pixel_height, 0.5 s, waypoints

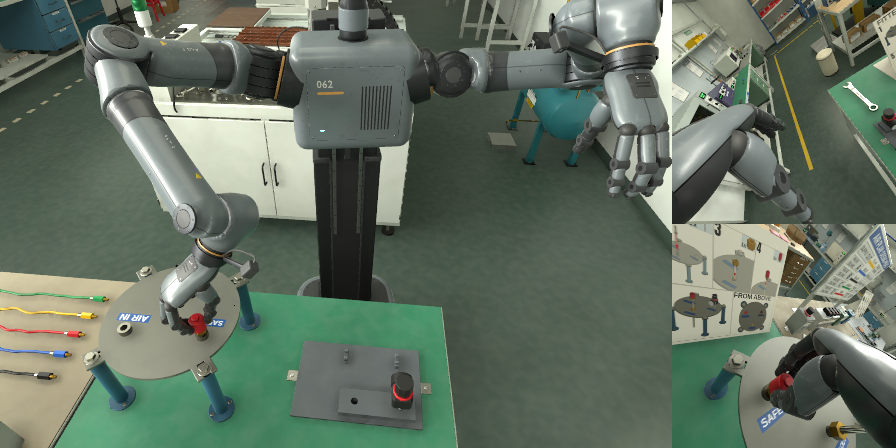R -256 598 425, 0 100 0, -88 0 -47, 17, tips 16 29 123, 25 63 124, 6 63 124, -14 43 56. L 399 331 512, 0 100 0, -5 0 100, 96, tips 17 13 122, 29 -106 123, 6 -107 125, -18 -107 121. Base. Camera 802, -1 65 76, 100 1 0

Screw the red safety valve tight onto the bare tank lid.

R195321204500621500485t505527490i499487495m500488495r500500500 L599165471 B500500500
